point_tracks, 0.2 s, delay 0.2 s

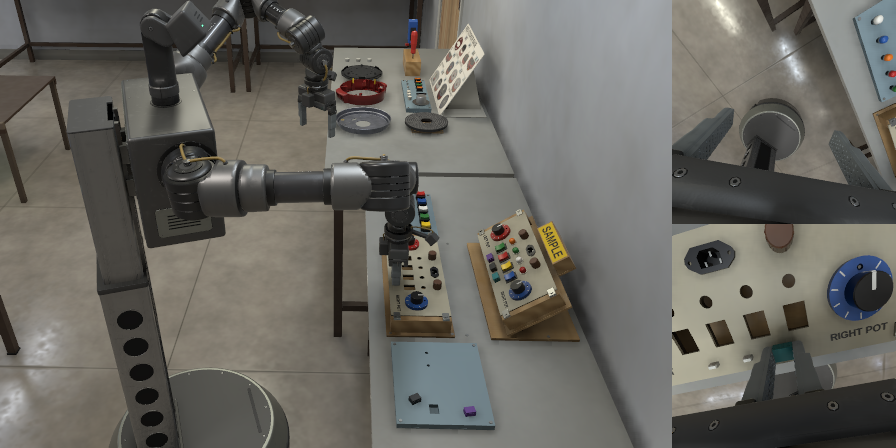R 152 135 1642, 0 84 54, -3 54 -84, 21. L -56 -288 1915, 0 84 55, 71 38 -59, 110. Camera 1069, 0 -84 -54
0: (397.0, 236.9, 1.577)
1: (394.3, 271.2, 1.659)
2: (395.1, 281.0, 1.624)
10: (315.6, 87.5, 1.850)
11: (331.8, 132.6, 1.877)
12: (301.2, 119.7, 1.953)

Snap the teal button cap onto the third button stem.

0: (397.0, 242.3, 1.585)
1: (394.1, 278.5, 1.658)
2: (394.6, 283.4, 1.641)
10: (315.9, 87.6, 1.850)
11: (332.0, 132.8, 1.877)
12: (301.5, 119.8, 1.954)
